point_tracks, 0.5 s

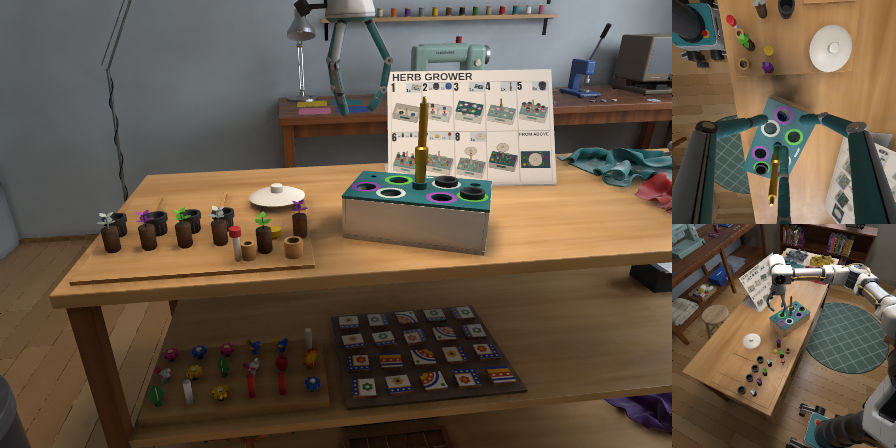R 31 -219 871, 4 91 41, 44 -39 81, 55, tips 0 -35 200, 30 17 199, -29 17 199. Base. Camera 408, -2 -91 -41
0: (349.7, 35.1, 0.822)
1: (343.0, 108.5, 0.841)
2: (359.9, 101.1, 0.902)
3: (0.000, -0.035, 0.200)
4: (0.030, 0.017, 0.199)
5: (-0.029, 0.017, 0.199)
base: (0.000, 0.000, 0.000)

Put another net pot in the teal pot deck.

0: (282.2, 80.1, 0.848)
1: (275.4, 150.2, 0.867)
2: (297.2, 140.7, 0.927)
4: (0.030, 0.018, 0.199)
